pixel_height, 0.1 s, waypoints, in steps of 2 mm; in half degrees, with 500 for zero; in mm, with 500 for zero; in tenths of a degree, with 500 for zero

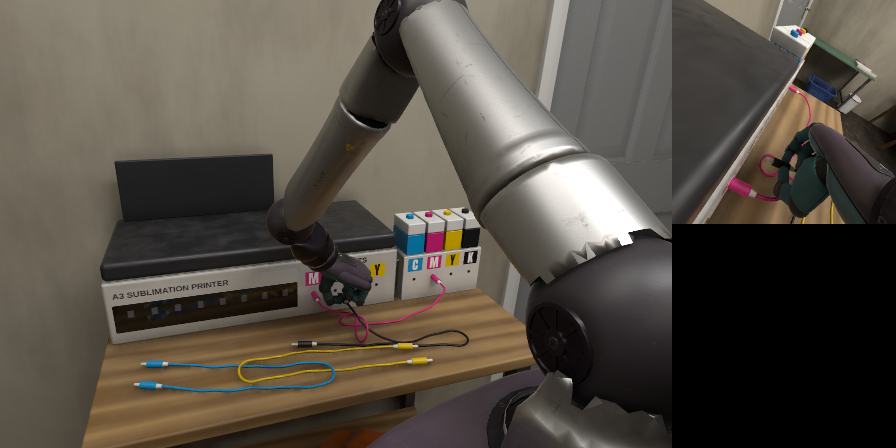R 24 448 755, -6 98 17, 95 0 31, 0, tips 17 36 106, 19 56 108, 7 45 63, -10 42 56, -22 41 51. Base. Camera 1296, 1 35 94, 100 -2 0

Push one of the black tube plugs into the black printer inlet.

R342306420500500500501t502517490i504483489m500500500r500500500l501499500 B500500501
